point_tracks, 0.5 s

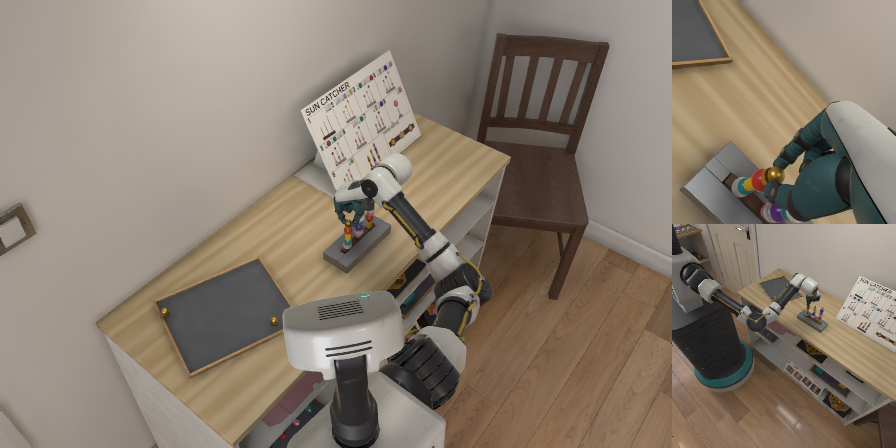R 33 -9 1577, 0 69 72, -90 -31 30, 4, tips 15 33 125, 16 59 127, 6 44 70, -10 40 62, -21 40 57. Base. Camera 2063, 0 -70 -72
0: (348.3, 185.4, 1.490)
1: (351.8, 221.0, 1.573)
2: (343.4, 218.2, 1.580)
3: (0.015, 0.033, 0.125)
4: (0.016, 0.059, 0.127)
5: (0.006, 0.044, 0.070)
6: (-0.010, 0.040, 0.062)
7: (-0.021, 0.040, 0.057)
base: (0.000, 0.000, 0.000)

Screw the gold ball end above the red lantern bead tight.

0: (348.2, 185.6, 1.490)
1: (352.3, 221.4, 1.572)
2: (342.8, 218.2, 1.580)
3: (0.005, 0.032, 0.125)
4: (0.026, 0.060, 0.126)
6: (-0.010, 0.041, 0.062)
